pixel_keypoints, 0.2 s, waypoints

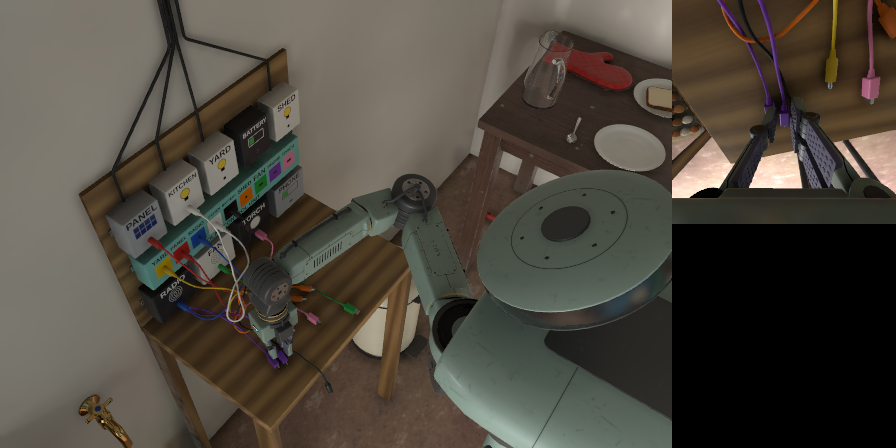R -124 266 1358, 1 65 76, 80 -46 38, 17. Base. Camera 1250, 0 -64 -77

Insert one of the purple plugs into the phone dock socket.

R437640503438687505446681501
